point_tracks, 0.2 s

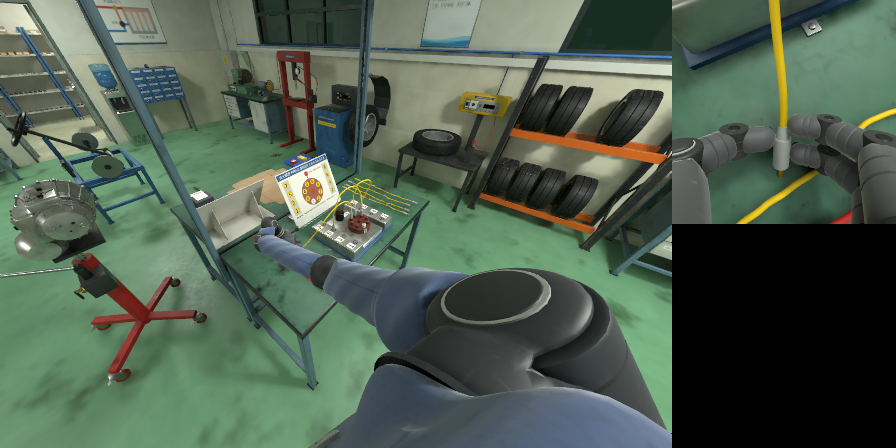R -190 143 1247, 48 53 70, 33 62 -71, 12, tips 0 -20 158, 15 12 160, -15 16 160. Base. Head -40 39. Camera 1733, 0 -77 -64
0: (287.3, 238.3, 1.163)
1: (300.2, 246.8, 1.258)
2: (301.5, 250.8, 1.236)
3: (0.000, -0.020, 0.158)
4: (0.015, 0.012, 0.160)
5: (-0.015, 0.016, 0.160)
base: (0.000, 0.000, 0.000)
head: (-0.698, 0.689)

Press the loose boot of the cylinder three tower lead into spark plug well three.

0: (287.3, 238.2, 1.163)
1: (300.4, 247.4, 1.253)
2: (301.2, 249.9, 1.239)
3: (0.000, -0.002, 0.149)
4: (0.015, 0.000, 0.152)
5: (-0.015, 0.001, 0.152)
head: (-0.696, 0.690)
